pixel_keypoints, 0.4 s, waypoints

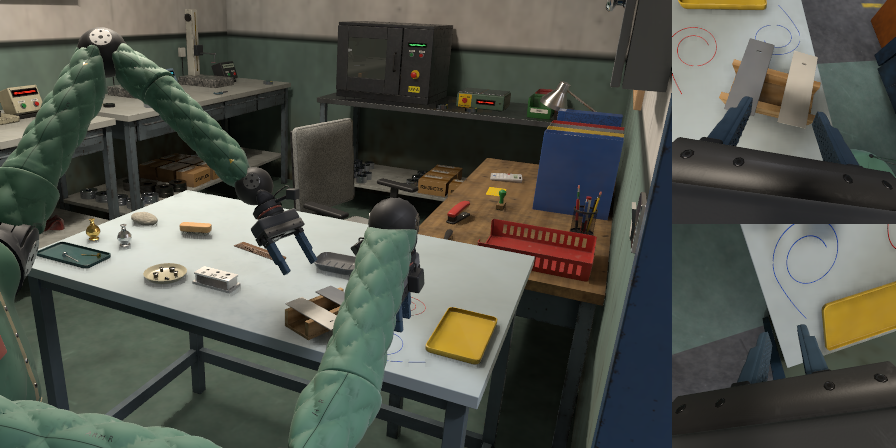R 124 179 1128, 11 87 48, 43 -48 76, 32. L -84 88 1336, 51 84 -19, -69 26 -68, 72. Camera 676, 3 -94 -35

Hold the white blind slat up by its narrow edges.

R586562575583654557580633562 L447509495456587494486570493
